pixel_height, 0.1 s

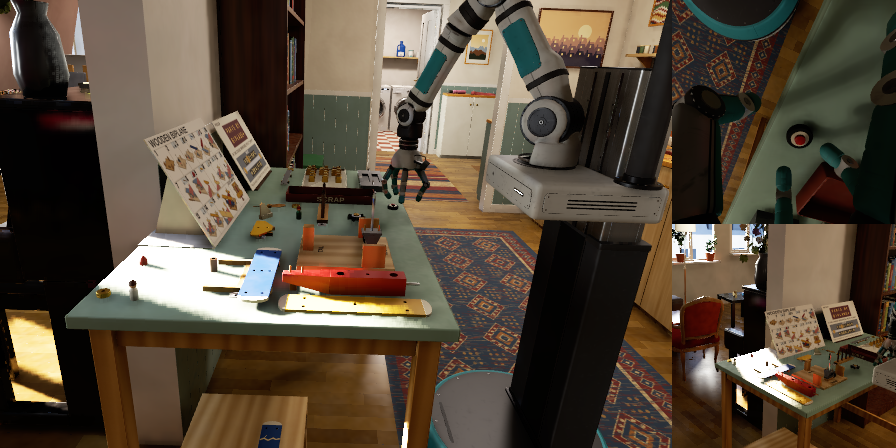R 235 402 1423, 0 100 0, -86 0 50, 80, tips 0 -48 147, 113 -37 129, 28 39 147, -28 38 147, -112 -36 129. Base. Camera 455, 1 34 94, 100 -4 0

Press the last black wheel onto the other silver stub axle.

R403194054500500500499t500500500i500500500m500500500r500500500l500500500 B500500500
